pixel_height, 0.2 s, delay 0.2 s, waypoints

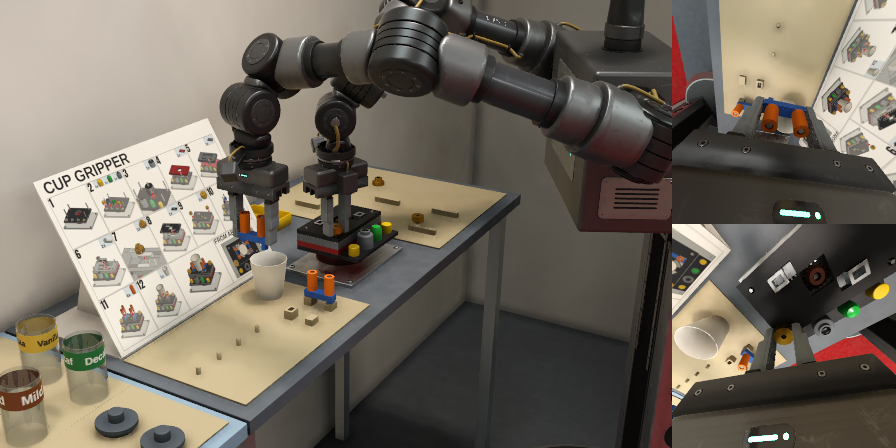R -1 633 1525, 0 100 0, 81 0 59, 23. L -134 578 1369, 0 100 0, -85 0 52, 55. Base. Camera 728, 0 38 92, 100 0 0

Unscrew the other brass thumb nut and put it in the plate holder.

R334225096500439500491 L254231150500500500494 B500500500
